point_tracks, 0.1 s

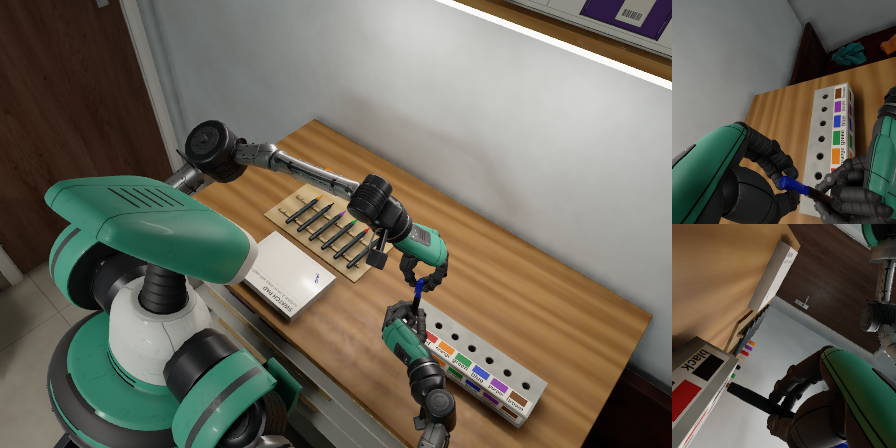R 154 175 981, 41 -56 72, -91 -33 25, 8, tips 16 34 124, 25 57 126, 7 58 125, -10 43 56, -22 42 51. L 157 109 917, 0 66 75, -99 -8 8, 6, tips 15 -36 124, 24 -58 126, 6 -55 125, -11 -42 56, -22 -42 51. Base. Camera 970, 2 -66 -75
0: (392.9, 356.0, 0.894)
1: (418.9, 313.1, 0.977)
2: (405.6, 307.8, 0.984)
3: (0.016, 0.034, 0.124)
4: (0.025, 0.057, 0.126)
5: (0.007, 0.058, 0.125)
6: (-0.010, 0.043, 0.056)
7: (-0.022, 0.042, 0.051)
10: (428.0, 240.3, 0.827)
11: (412.0, 280.6, 0.918)
12: (426.1, 281.9, 0.916)
13: (0.015, -0.036, 0.124)
14: (0.024, -0.058, 0.126)
15: (0.006, -0.055, 0.125)
16: (-0.011, -0.042, 0.056)
17: (-0.022, -0.042, 0.051)
base: (0.000, 0.000, 0.000)

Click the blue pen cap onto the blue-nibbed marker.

0: (392.9, 356.0, 0.894)
1: (417.0, 312.4, 0.978)
2: (407.5, 308.6, 0.983)
3: (0.018, 0.050, 0.119)
4: (0.022, 0.047, 0.122)
5: (0.006, 0.052, 0.123)
6: (-0.011, 0.042, 0.056)
10: (426.7, 243.6, 0.835)
11: (412.7, 283.4, 0.925)
12: (423.4, 284.4, 0.924)
13: (0.017, -0.043, 0.122)
14: (0.023, -0.051, 0.123)
15: (0.006, -0.054, 0.125)
16: (-0.011, -0.043, 0.056)
17: (-0.022, -0.041, 0.051)
